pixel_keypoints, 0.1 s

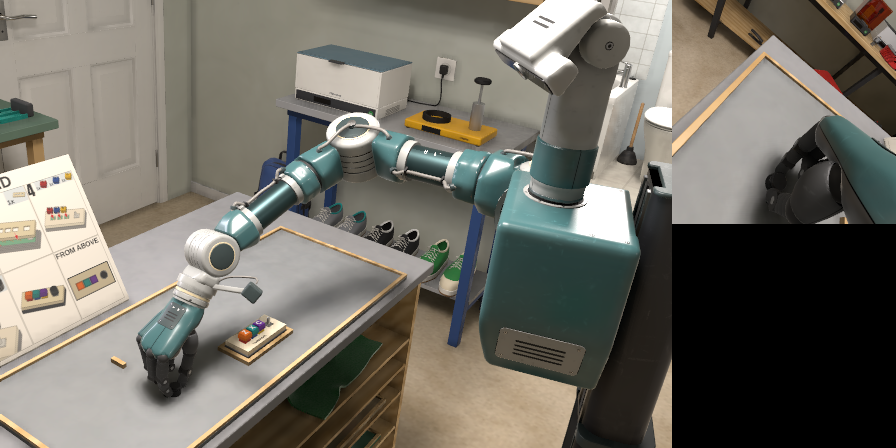R -260 259 1110, -9 90 42, -55 31 -78, 8, tips 15 28 124, 16 58 126, 6 44 67, -10 40 59, -21 40 54. Base. Camera 762, 8 -90 -43

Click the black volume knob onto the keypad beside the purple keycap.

R336633494341724492333734497t501509498i501491497m500500498r500501498l500501499 B500500500
